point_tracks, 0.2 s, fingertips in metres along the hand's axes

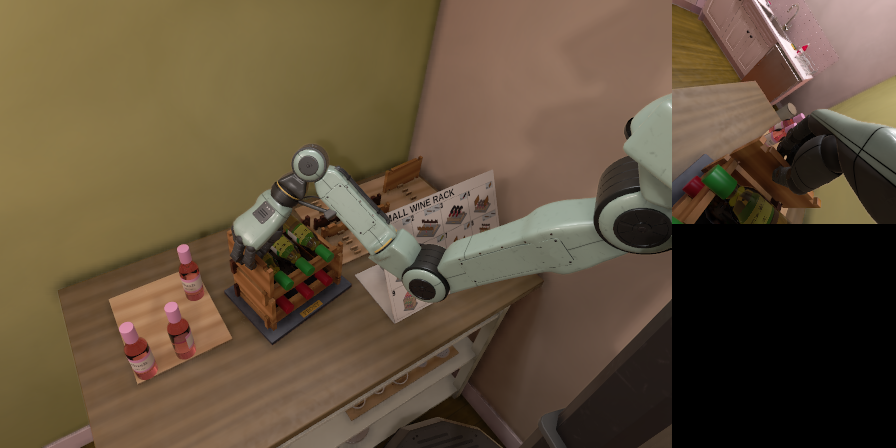R -185 76 1012, -27 58 77, -68 45 -58, 6, tips 20 44 149, 31 69 150, 7 68 150, -14 52 68. Base. Camera 1012, 6 -71 -70
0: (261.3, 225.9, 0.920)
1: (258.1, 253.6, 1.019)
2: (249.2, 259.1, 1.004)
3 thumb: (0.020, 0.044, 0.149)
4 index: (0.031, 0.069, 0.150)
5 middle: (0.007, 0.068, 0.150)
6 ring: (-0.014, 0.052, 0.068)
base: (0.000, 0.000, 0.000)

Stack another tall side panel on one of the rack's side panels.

0: (261.3, 228.1, 0.924)
1: (257.3, 255.9, 1.022)
2: (250.4, 260.3, 1.010)
3 thumb: (0.022, 0.068, 0.140)
4 index: (0.029, 0.058, 0.146)
5 middle: (0.007, 0.054, 0.143)
base: (0.000, 0.000, -0.001)
